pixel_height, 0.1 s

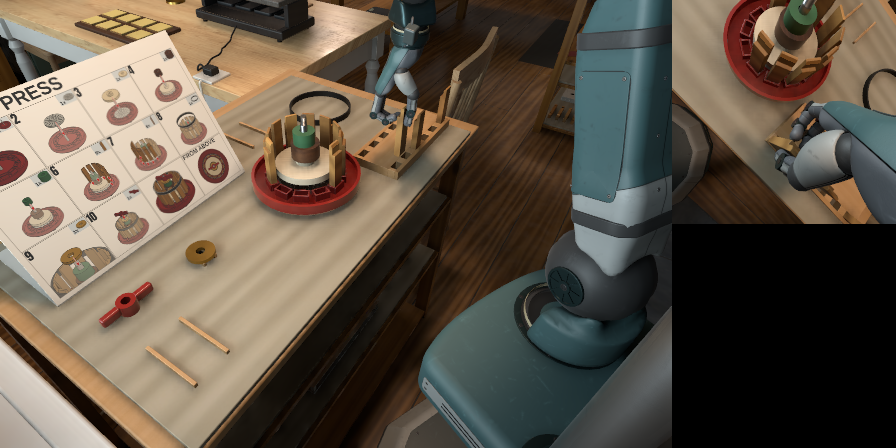R 146 420 729, 53 80 -29, -70 60 38, 5, tips 20 59 115, 23 78 95, 4 80 100. Base. Camera 572, 0 68 73, 100 0 0

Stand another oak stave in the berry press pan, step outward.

R414104199500479500495t502507496i500500500m500499500 B500500500
